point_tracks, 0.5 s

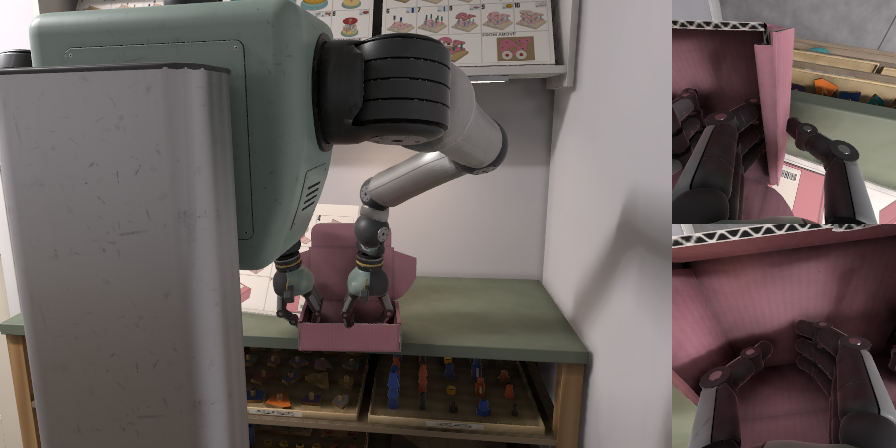R 68 232 1234, -3 94 33, -99 -6 8, 25, tips 0 -22 145, 23 21 147, 0 21 147, -23 21 147. L -73 228 1237, 20 92 35, -98 15 15, 3, tips 0 10 142, 23 -12 145, 0 -11 145, -23 -11 145. Base. Camera 508, -2 -98 -21
0: (367.7, 276.6, 1.194)
1: (374.8, 325.2, 1.232)
2: (355.1, 323.7, 1.235)
3: (0.000, -0.022, 0.145)
4: (0.023, 0.021, 0.147)
5: (0.000, 0.021, 0.147)
6: (-0.023, 0.021, 0.147)
10: (291.1, 276.2, 1.196)
11: (298.1, 323.0, 1.239)
12: (307.9, 321.7, 1.236)
13: (0.000, 0.010, 0.142)
14: (0.023, -0.012, 0.145)
15: (0.000, -0.011, 0.145)
16: (-0.023, -0.011, 0.145)
base: (0.000, 0.000, 0.000)

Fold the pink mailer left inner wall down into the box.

0: (368.1, 281.8, 1.194)
1: (376.2, 330.3, 1.232)
2: (353.9, 328.5, 1.236)
3: (0.000, -0.028, 0.147)
4: (0.023, 0.028, 0.149)
10: (296.2, 279.7, 1.197)
11: (299.3, 326.3, 1.241)
12: (307.9, 325.8, 1.239)
13: (0.000, -0.012, 0.129)
14: (0.023, -0.002, 0.141)
15: (0.000, 0.000, 0.140)
16: (-0.023, 0.002, 0.139)
